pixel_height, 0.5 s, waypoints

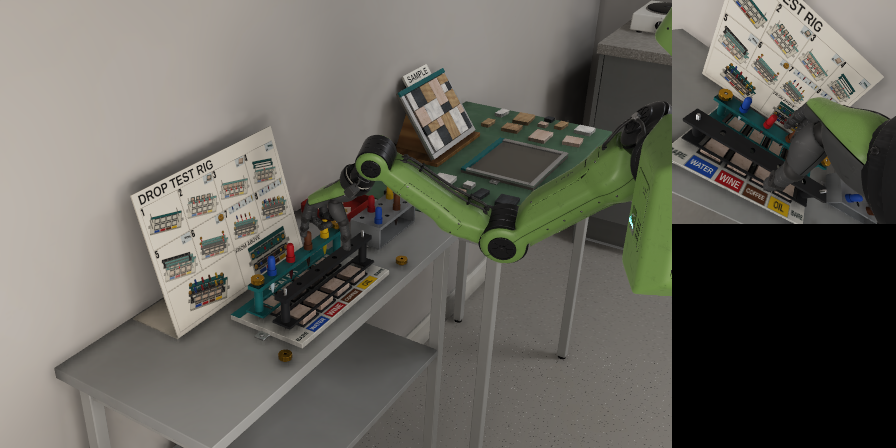R -23 830 1494, 0 100 0, -84 0 55, 61, tips 15 -3 125, 19 99 126, 5 46 93, -10 40 66. Base. Camera 972, 0 47 88, 100 0 0

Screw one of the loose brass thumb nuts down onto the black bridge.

R326235144500501500505t500497499i496502498m501498482r500500500 B500500500
